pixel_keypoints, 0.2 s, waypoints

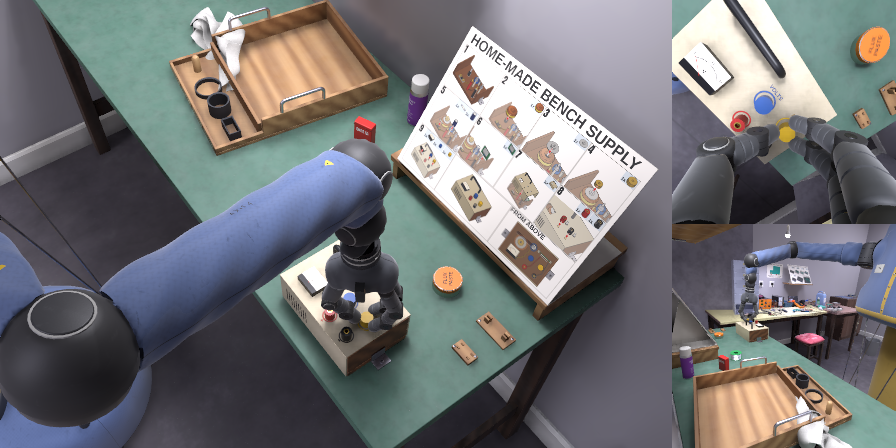R 48 152 1199, 6 61 79, 99 3 -10, 11, tips 0 -17 175, 15 15 177, -15 17 177. Base. Camera 1159, 0 -59 -80

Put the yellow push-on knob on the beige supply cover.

R525575500521633500533634501t500504499i500497499m500496499 B500500500
